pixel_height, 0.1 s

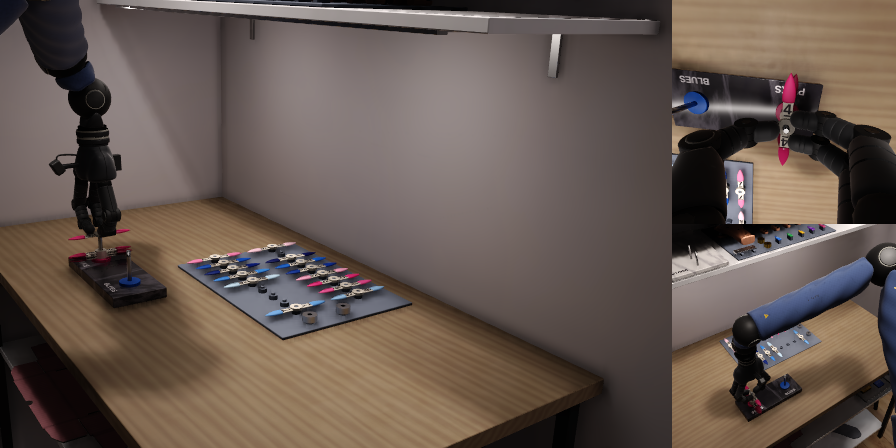R -445 457 1398, 3 100 -4, -62 5 79, 10, tips 0 -17 159, 15 16 160, -15 15 160. Base. Camera 534, 1 29 96, 100 -3 0

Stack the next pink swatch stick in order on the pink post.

R100241061500500500490t500504498i500497498m500497498 B500500500
